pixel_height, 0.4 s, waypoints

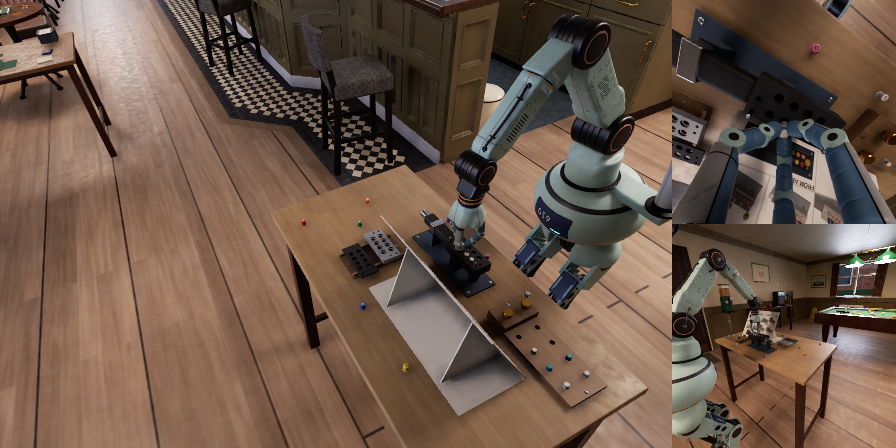R 283 881 859, 0 100 0, 43 0 -90, 7, tips 0 -11 146, 10 6 146, -9 6 146. Base. Camera 1003, -5 67 74, 100 8 0

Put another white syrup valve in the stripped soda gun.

R461243121500500500493t500508496i489495494m511493494
